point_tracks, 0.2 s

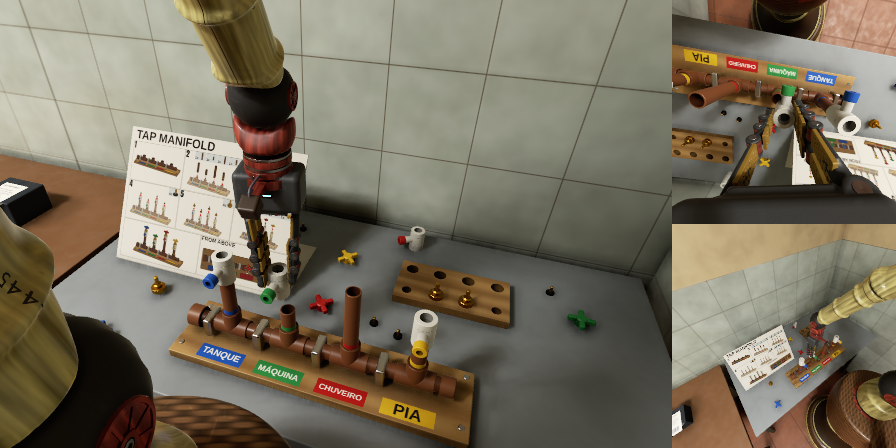R -91 72 677, -1 83 56, -99 -7 10, 31. Base. Camera 638, 2 -82 -57
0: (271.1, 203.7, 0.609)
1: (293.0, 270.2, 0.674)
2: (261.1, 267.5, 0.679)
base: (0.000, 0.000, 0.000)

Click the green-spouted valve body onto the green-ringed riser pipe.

0: (271.7, 208.6, 0.615)
1: (283.2, 273.4, 0.681)
2: (270.8, 272.2, 0.683)
